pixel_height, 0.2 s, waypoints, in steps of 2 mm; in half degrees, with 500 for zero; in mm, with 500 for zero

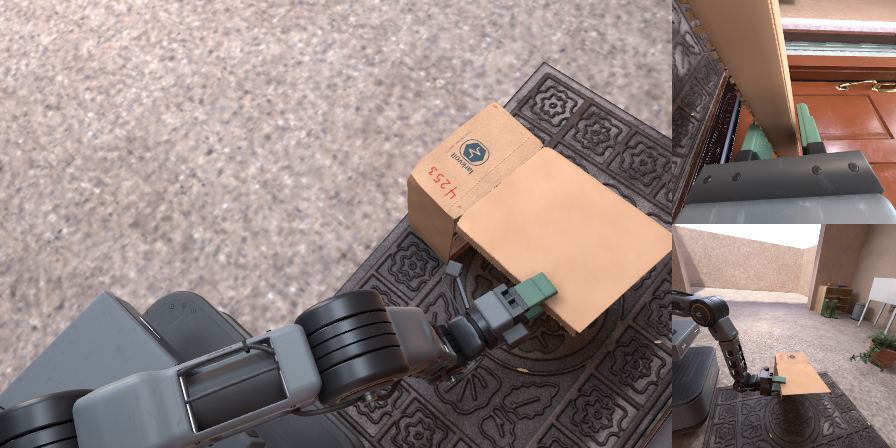R 201 939 226, 87 -4 48, -14 -98 17, 32. Camera 1235, -12 93 35, 99 12 0

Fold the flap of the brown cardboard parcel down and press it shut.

R539295134514507511500
